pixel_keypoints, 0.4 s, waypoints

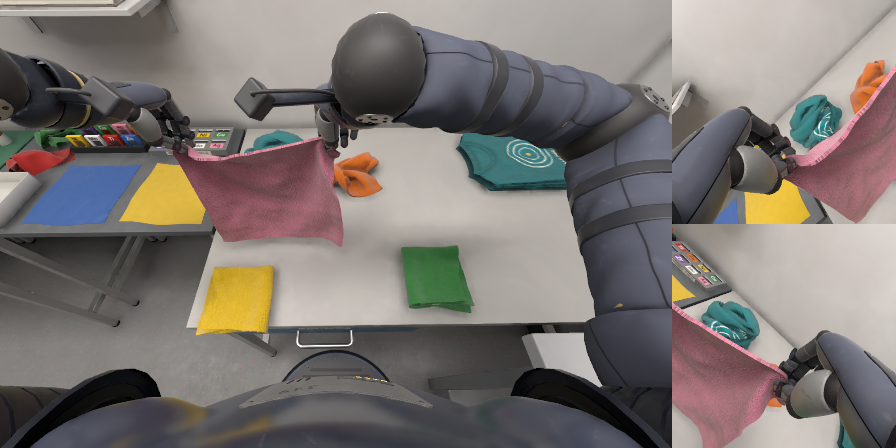R -12 -131 413, -4 41 91, -21 -89 39, 0, tips 18 47 121, 21 59 126, 4 52 123, -12 50 122, -28 52 109. L -260 -130 412, 3 41 91, -20 90 -40, 0, tips 18 -45 122, 22 -60 126, 4 -53 124, -12 -50 122, -28 -52 109. Base. Head 0 56. Camera 1427, 0 -56 -83

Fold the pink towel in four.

Rt503530481i499472487m500493496r500500500l500500500 L286281500t503468480i497528487m501510495r500500500l500499500 B500500500
